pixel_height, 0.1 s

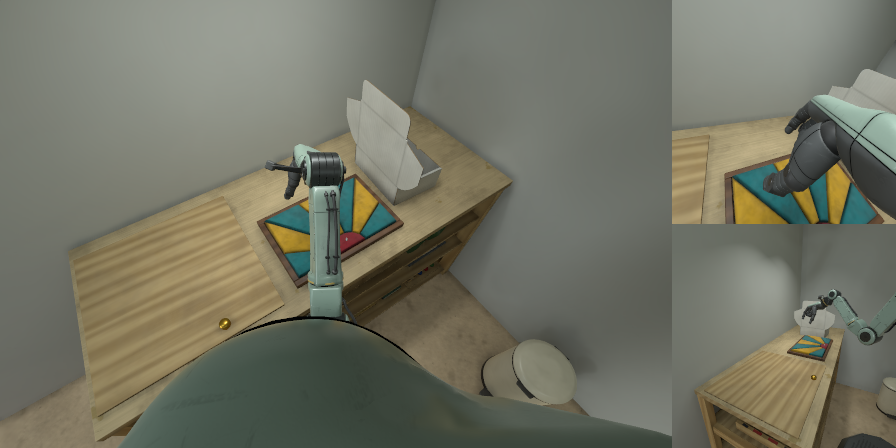R -126 602 582, -41 90 14, 10 -11 99, 57, tips 19 4 149, 19 108 150, 8 52 89, -13 49 80. Base. Camera 873, 0 82 58, 100 0 0

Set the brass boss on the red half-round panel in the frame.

R291178271500500500502t500498500i500502500m500500500r500500499 B500500500
